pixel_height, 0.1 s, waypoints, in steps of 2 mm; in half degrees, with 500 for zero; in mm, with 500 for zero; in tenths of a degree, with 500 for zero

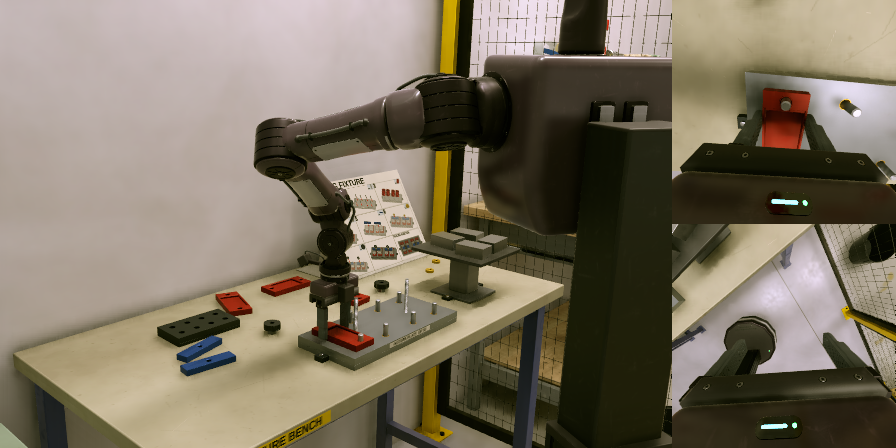R 637 389 1630, 0 100 0, 95 0 31, 110. L 4 606 1419, 0 100 1, 68 0 73, 59. Base. Camera 1500, 0 25 97, 100 -1 0

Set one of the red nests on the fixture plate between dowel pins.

R592215556500499500500 L333328447499500500513 B500500500
